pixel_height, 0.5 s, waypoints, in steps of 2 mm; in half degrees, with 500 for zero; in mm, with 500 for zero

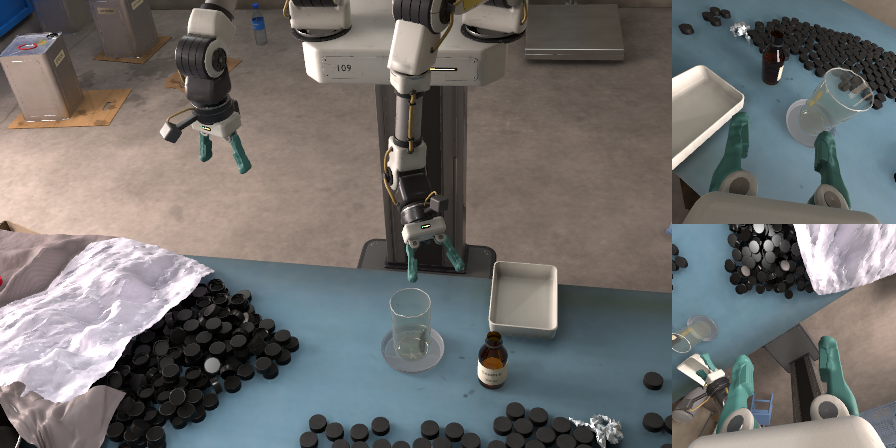R -263 694 1058, 0 100 0, -84 0 54, 72. L 88 917 981, 19 56 -81, -97 1 -23, 72. Camera 1730, -6 63 78, 99 10 0

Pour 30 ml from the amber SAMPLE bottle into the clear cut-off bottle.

R224158518500500500500 L478307400514512503500
